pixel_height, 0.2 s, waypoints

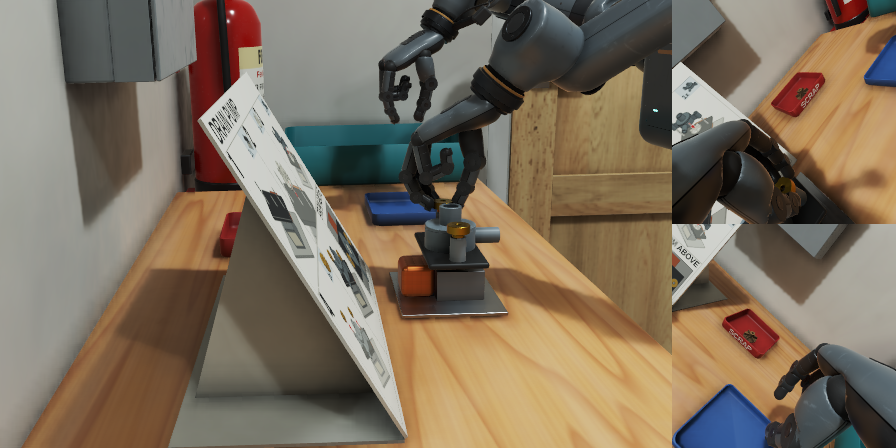R 111 170 1291, 1 100 0, -98 1 -19, 14, tips 17 26 124, 25 67 125, 6 44 75, -13 40 66. L 132 233 959, 0 100 0, 95 0 -30, 16, tips 18 -31 123, 25 -62 124, 6 -66 123, -14 -42 57. Camera 341, 0 27 96, 100 2 0

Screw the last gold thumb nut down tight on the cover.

R404112171500500500501t500500500i500500500m500500499r500500500 L443196109501529501485t501483495i500505499m500508497r500501500
